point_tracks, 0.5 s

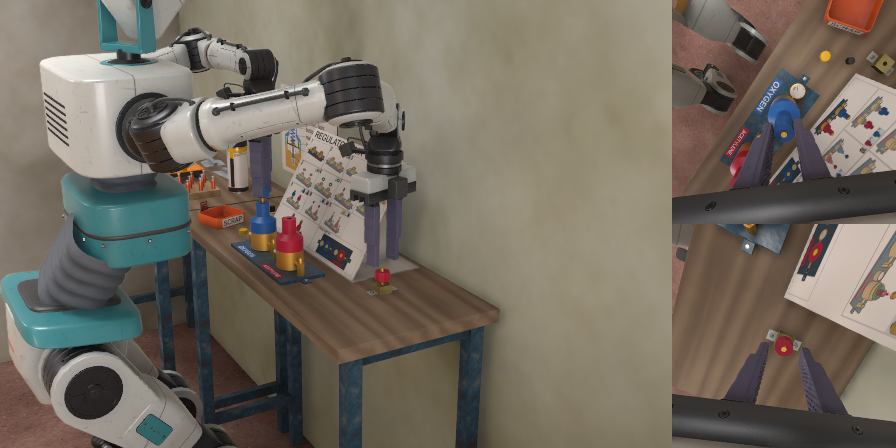R 88 60 1564, 0 95 32, 72 -22 66, 42. L -156 -74 1753, 1 95 32, 30 -30 90, 27. Base. Camera 629, 0 -95 -32
0: (382.7, 193.7, 1.525)
1: (370.2, 259.1, 1.543)
2: (392.9, 250.9, 1.584)
10: (259.1, 131.7, 1.715)
11: (265.3, 184.8, 1.774)
12: (256.8, 190.7, 1.732)
base: (0.000, 0.000, 0.000)

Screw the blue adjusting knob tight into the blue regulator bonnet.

0: (382.8, 193.8, 1.525)
1: (370.3, 259.2, 1.543)
2: (393.0, 251.0, 1.584)
10: (259.1, 132.8, 1.715)
11: (270.8, 188.3, 1.756)
12: (251.4, 189.2, 1.750)
